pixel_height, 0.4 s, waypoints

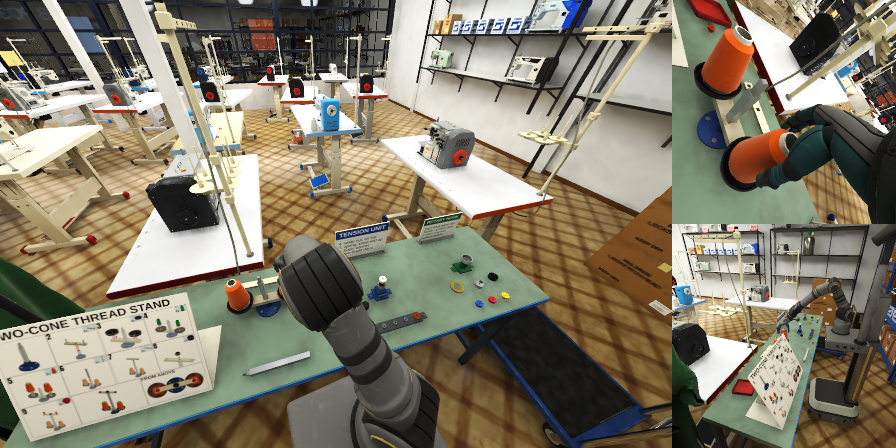R -172 624 472, 0 100 1, -72 0 69, 67, tips 12 -2 105, 18 79 105, 3 78 105. Base. Camera 775, 0 64 77, 100 0 0

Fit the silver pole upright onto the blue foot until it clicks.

R282269191499500500499t500501500i500500500m500500500 B500500500
